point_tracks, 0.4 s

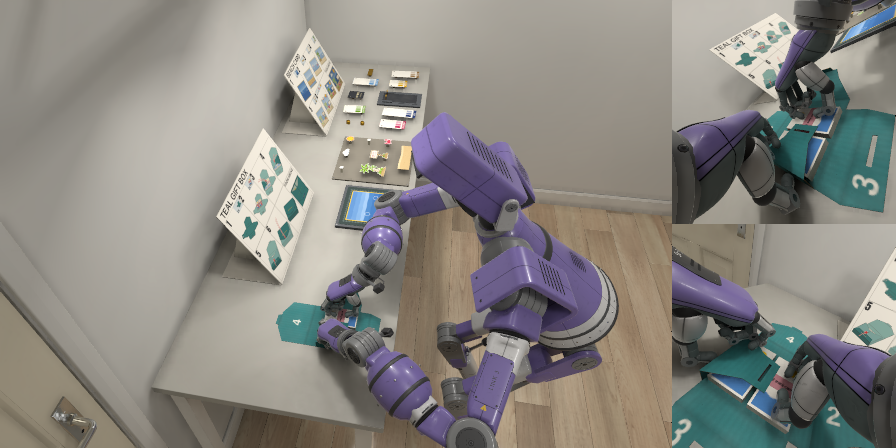R 14 261 1370, 2 86 51, -100 -2 8, 10, tips 17 29 106, 17 65 108, 6 43 74, -10 40 66. L -5 322 1306, -7 61 79, 65 63 -42, 27, tips 16 -17 106, 16 -75 106, 7 -43 75, -10 -40 66. Base. Camera 1163, -4 -71 -71
0: (339.4, 282.1, 1.309)
1: (345.4, 316.5, 1.369)
2: (334.8, 316.1, 1.371)
3: (0.017, 0.029, 0.106)
4: (0.017, 0.065, 0.108)
5: (0.006, 0.043, 0.074)
6: (-0.010, 0.040, 0.066)
10: (336.7, 323.7, 1.211)
11: (339.0, 350.1, 1.296)
12: (327.6, 337.2, 1.316)
13: (0.016, -0.017, 0.106)
14: (0.016, -0.075, 0.106)
15: (0.007, -0.043, 0.075)
16: (-0.010, -0.040, 0.066)
base: (0.000, 0.000, 0.000)

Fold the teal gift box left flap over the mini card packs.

0: (339.8, 274.3, 1.300)
1: (346.9, 308.1, 1.364)
2: (334.3, 307.9, 1.366)
3: (0.017, 0.026, 0.107)
4: (0.017, 0.067, 0.108)
5: (0.005, 0.043, 0.074)
6: (-0.010, 0.040, 0.067)
10: (336.5, 325.4, 1.217)
11: (339.7, 352.2, 1.301)
12: (327.8, 339.0, 1.322)
14: (0.015, -0.078, 0.110)
